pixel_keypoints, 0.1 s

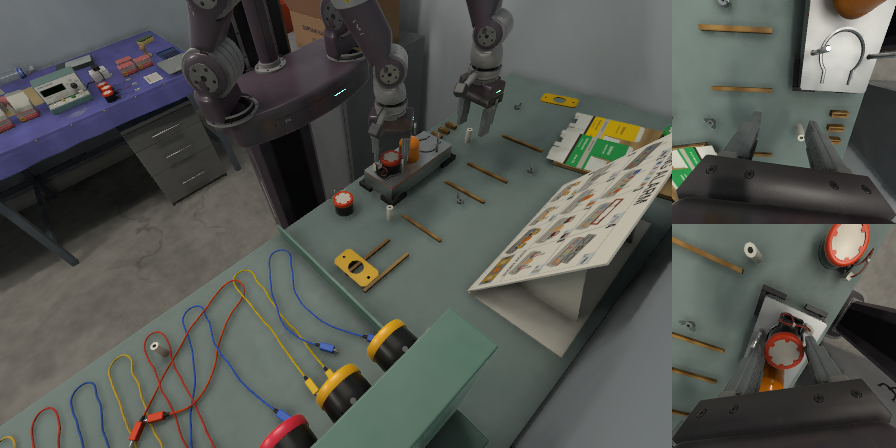R 137 -168 817, 13 64 76, -95 -13 28, 58. L 352 -256 844, 13 65 75, -52 -60 61, 61. Base. Camera 618, -13 -64 -75

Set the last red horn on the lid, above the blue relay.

R554322479570391481538387482 L644282499 B500500500
